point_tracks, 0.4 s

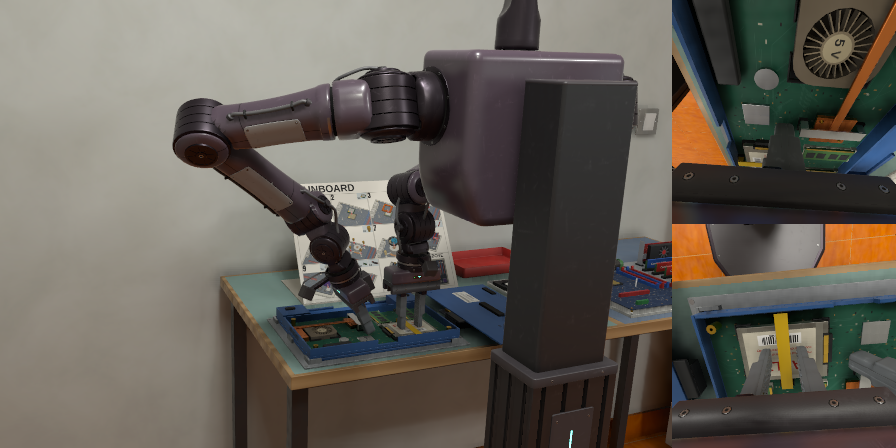R 155 206 1425, -2 97 24, -93 7 -36, 28. L 67 214 1407, 38 85 37, -36 -24 90, 0. Base. Camera 570, 2 -97 -24
0: (411.5, 266.2, 1.396)
1: (418.8, 319.3, 1.433)
2: (398.5, 322.0, 1.416)
10: (345.5, 278.7, 1.362)
11: (365.1, 324.0, 1.416)
12: (369.0, 327.6, 1.398)
base: (0.000, 0.000, 0.000)

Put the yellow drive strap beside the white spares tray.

0: (411.2, 264.5, 1.396)
1: (412.7, 318.4, 1.428)
2: (404.2, 319.6, 1.421)
10: (345.0, 281.7, 1.363)
11: (364.1, 327.2, 1.417)
12: (368.0, 330.8, 1.399)
